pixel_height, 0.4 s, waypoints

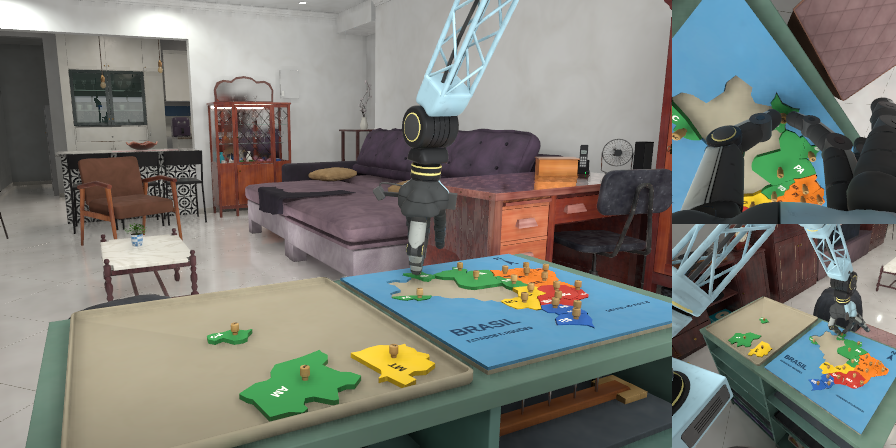R 168 283 1061, -4 99 12, 31 -10 94, 6, tips 0 -16 175, 30 115 165, 0 13 177, -30 115 165. Base. Camera 326, 0 19 98, 100 1 0

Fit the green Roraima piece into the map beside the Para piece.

R417255054493500494494t500509497i500487508m500487495r500490507 B500500500
